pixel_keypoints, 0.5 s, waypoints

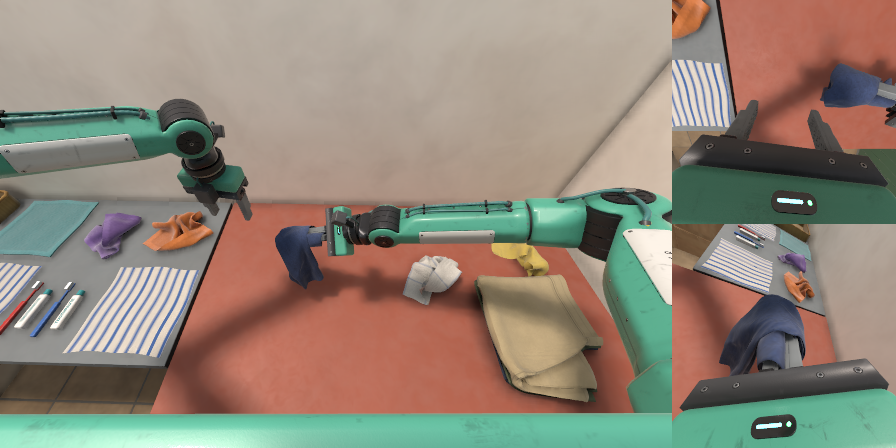R -75 30 674, -88 12 47, -6 -99 14, 4. L -232 -27 594, 2 59 81, 98 14 -13, 69. Base. Head 0 48. Camera 1570, 0 -67 -75

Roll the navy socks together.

R515507507470519500471510505 L373420499 B500500500 E500500
